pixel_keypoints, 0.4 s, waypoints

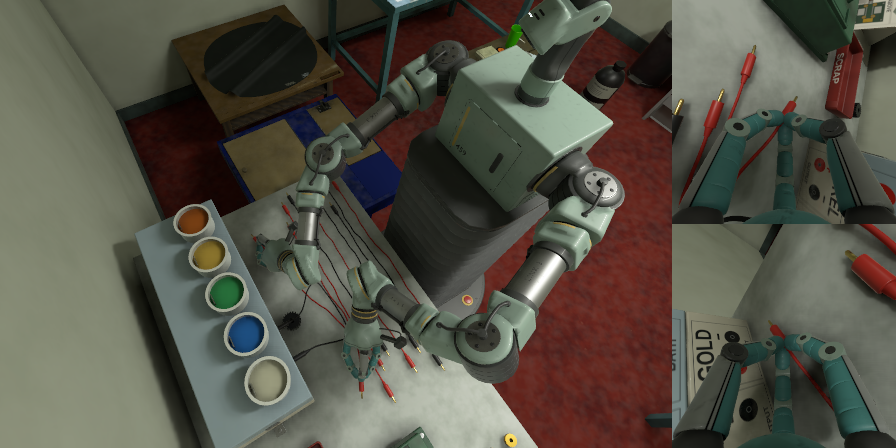R -216 62 1070, -58 -21 79, 41 76 51, 3, tips 0 -9 146, 9 3 145, -9 3 145. L 60 355 870, -3 96 26, 1 26 -96, 2, tips 0 8 145, 9 -4 146, -9 -3 146. Base. Camera 1788, 2 -48 -88

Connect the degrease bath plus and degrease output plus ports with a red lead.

R454546477430521474433525471t500502499i495499498m505499498 L526654500524724504524718496t500499499i495501497m505501498 B500501500
